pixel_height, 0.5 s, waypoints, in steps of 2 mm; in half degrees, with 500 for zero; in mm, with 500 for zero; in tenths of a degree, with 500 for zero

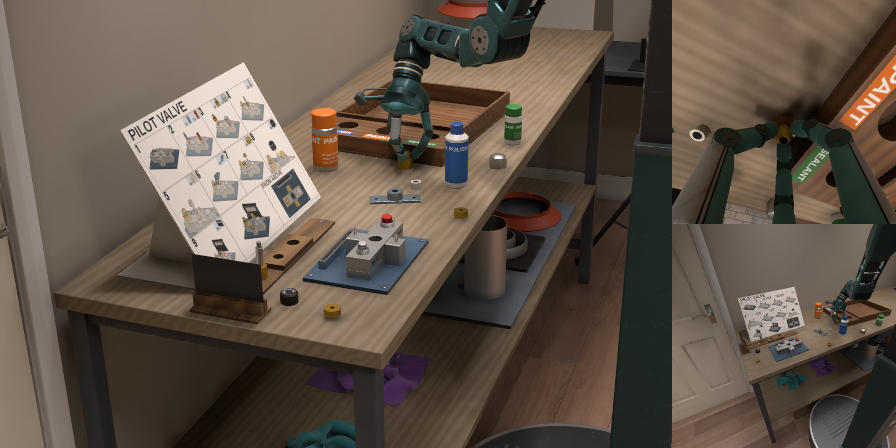R 120 751 2064, 1 100 0, 48 -1 88, 17, tips 0 -16 152, 15 9 153, -15 9 153. Base. Camera 1636, -1 40 91, 100 3 0

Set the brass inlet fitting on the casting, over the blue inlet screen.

R403142454502498504485t500516492i479488487m520488487 B500500500
